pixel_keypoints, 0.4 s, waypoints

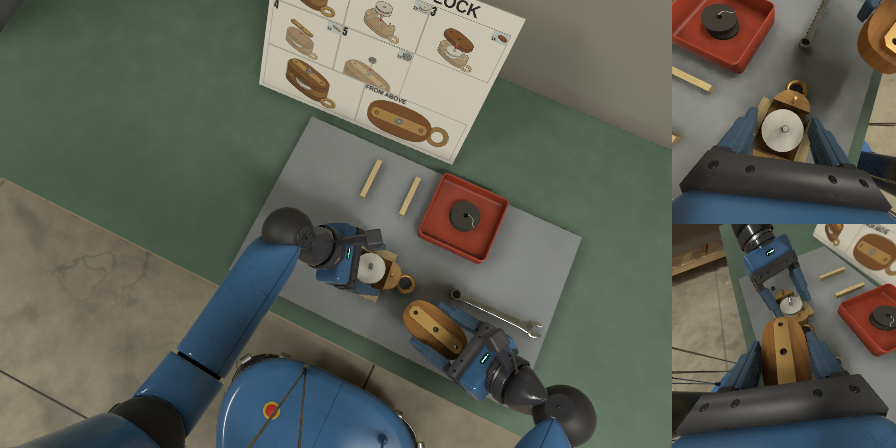R 154 164 817, -62 -36 70, 65 -73 20, 62. L 65 78 911, 60 29 74, -16 96 -25, 71. Base. Camera 950, 1 -25 -97

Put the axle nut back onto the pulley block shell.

R658715500582679501609627499 L493526438530597447534513455 B500500500
